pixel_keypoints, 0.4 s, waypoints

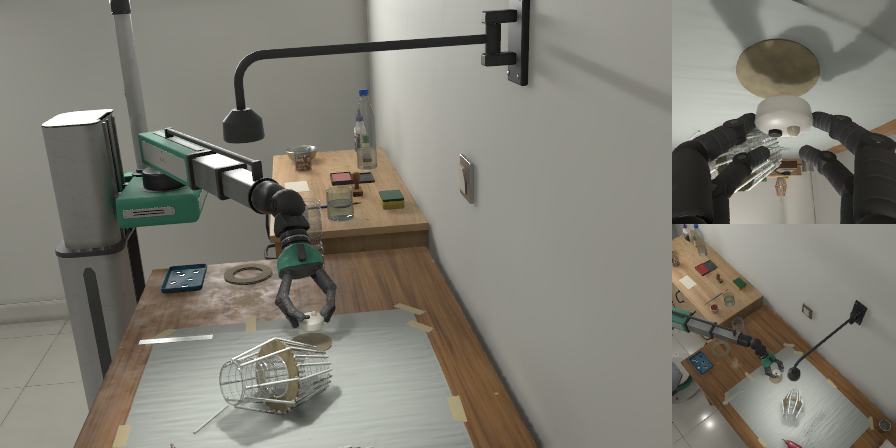R -49 182 1419, 22 90 -38, 96 -14 23, 48, tips 18 -32 147, 18 33 147, -18 23 145, -18 -23 145. Camera 699, -6 -94 -32

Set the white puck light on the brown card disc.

R461553502459637503485632500t500510498i500487497m500497499r500503499
